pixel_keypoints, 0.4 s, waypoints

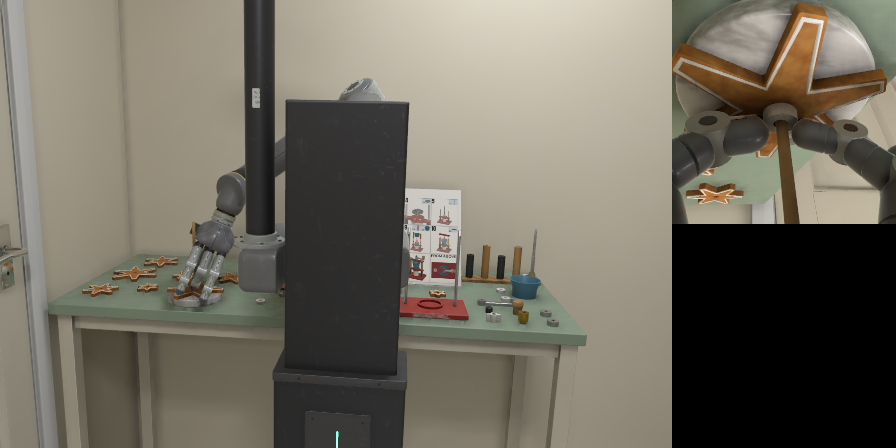R -370 159 1484, -40 92 -1, 21 8 -98, 15, tips 0 -22 158, 30 95 176, 0 15 161, -30 95 176. Base. Camera 491, 2 -98 -19

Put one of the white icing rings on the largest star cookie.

R388515513370575517370580509t500493500i500507496m500508500r500507496 B500500500
